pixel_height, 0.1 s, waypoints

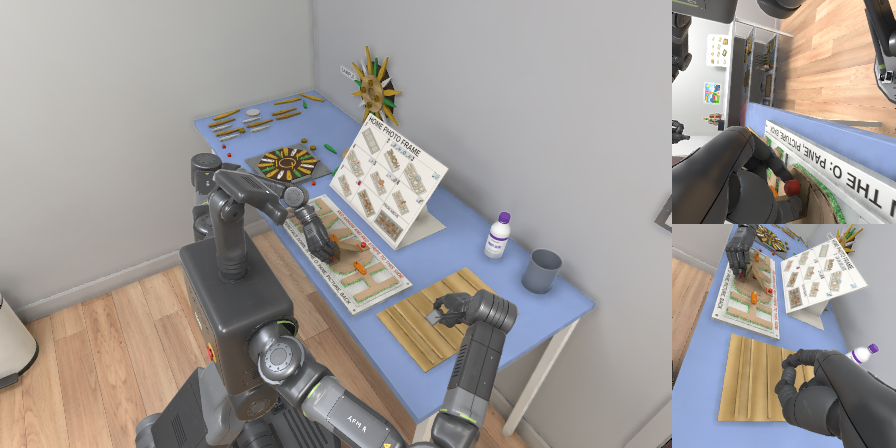R 264 863 619, 0 100 0, -10 0 100, 0, tips 33 78 94, 29 109 121, 5 40 64, -10 38 59, -22 38 55. L -16 1020 1006, 60 80 1, -2 0 100, 8, tips 15 -30 124, 17 -60 126, 6 -45 63, -10 -43 56, -22 -42 51. Base. Camera 1068, 0 66 75, 100 0 0

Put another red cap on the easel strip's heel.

R449328204500500500500t501499500i500499500m500500500r500500500l500500500 L330256048500499500503t500502500i500495500m500501501r500501502l501501501 B501501500
